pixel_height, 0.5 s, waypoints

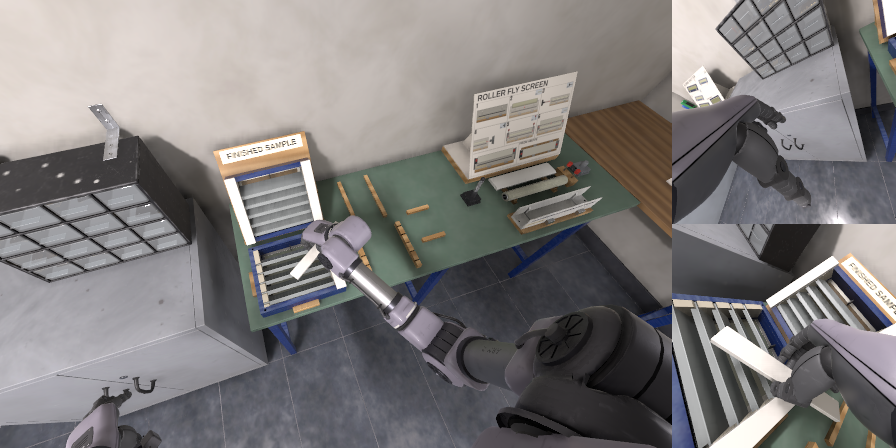R -60 791 401, -2 100 3, -81 -4 59, 24, tips 15 27 124, 22 66 125, 5 66 125, -12 42 55, -28 40 51. L -378 671 -27, 0 100 0, 74 0 -67, 96, tips 15 12 123, 26 -105 124, 5 -106 125, -16 -106 122, -40 -102 103. Base. Head -48 58. Camera 887, 0 85 53, 100 0 0

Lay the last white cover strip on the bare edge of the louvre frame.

R281263089499432501485t503527490i499486496m500488495r500500500l500500501 L135423217500500500500 B500500500 E501500
